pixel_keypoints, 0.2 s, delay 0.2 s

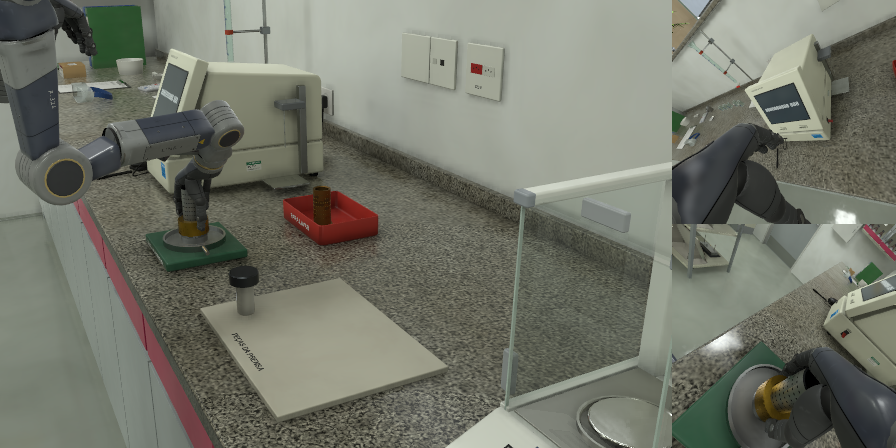R -283 -9 1428, 1 94 34, -59 -27 76, 51, tips 15 15 124, 22 81 125, 4 80 125, -12 75 122, -28 77 109. L -559 -360 1516, 1 94 34, -48 31 -82, 96, tips 15 12 123, 21 -106 124, 4 -106 125, -13 -107 122, -28 -104 102. Base. Camera 550, -1 -94 -35

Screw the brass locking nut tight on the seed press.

R352404500352499501362485500t503526494i498483498m500491498r500500500l500500500 L228156500213249500256239500 B500500500
